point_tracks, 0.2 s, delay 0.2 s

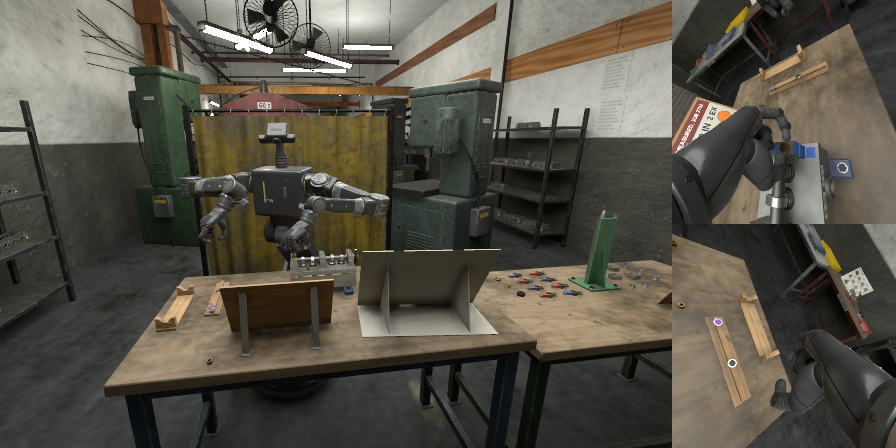R -476 73 1251, -7 94 33, -67 20 -71, 18, tips 17 24 107, 17 70 108, 6 43 74, -10 40 66, -22 39 60. L -172 122 1296, 1 97 26, 83 -15 53, 2, tips 8 -35 106, 28 -58 108, 7 -45 69, -10 -42 62, -21 -40 55. Base. Camera 590, -1 -97 -26
0: (211.5, 212.5, 1.211)
1: (217.9, 240.6, 1.264)
2: (208.8, 242.9, 1.238)
3: (0.017, 0.024, 0.107)
4: (0.017, 0.070, 0.108)
5: (0.006, 0.043, 0.074)
6: (-0.010, 0.040, 0.066)
7: (-0.022, 0.039, 0.060)
10: (291.3, 224.5, 1.265)
11: (294.9, 252.5, 1.301)
12: (290.1, 253.6, 1.290)
13: (0.008, -0.035, 0.106)
14: (0.028, -0.058, 0.108)
15: (0.007, -0.045, 0.069)
16: (-0.010, -0.042, 0.062)
17: (-0.021, -0.040, 0.055)
base: (0.000, 0.000, 0.000)

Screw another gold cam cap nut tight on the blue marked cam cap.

0: (211.5, 212.4, 1.212)
1: (217.9, 240.5, 1.265)
2: (208.8, 242.8, 1.238)
5: (0.007, 0.044, 0.073)
6: (-0.010, 0.040, 0.065)
7: (-0.021, 0.038, 0.059)
10: (291.3, 224.4, 1.265)
11: (295.5, 252.3, 1.303)
12: (289.5, 253.6, 1.289)
13: (0.020, -0.032, 0.106)
14: (0.018, -0.062, 0.108)
16: (-0.010, -0.041, 0.061)
17: (-0.022, -0.040, 0.055)
